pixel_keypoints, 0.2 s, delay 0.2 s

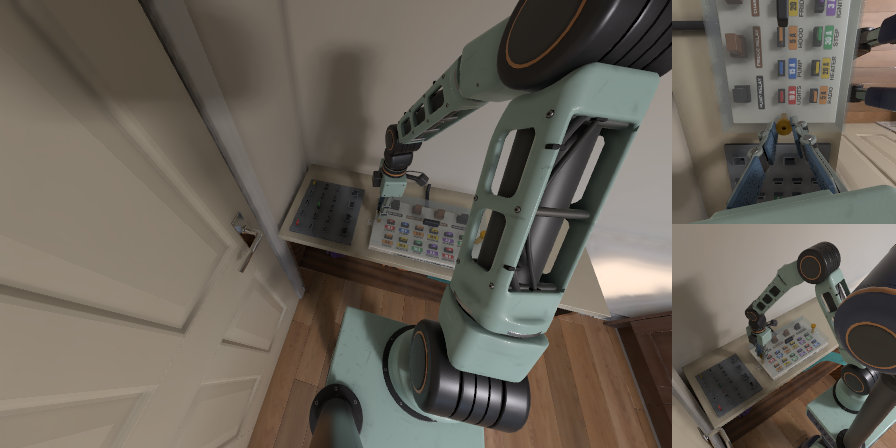R 155 -48 754, 0 54 84, -1 84 -54, 24. Base. Camera 702, 0 -54 -84

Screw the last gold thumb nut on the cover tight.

R552441501548474492541481509 B500500500
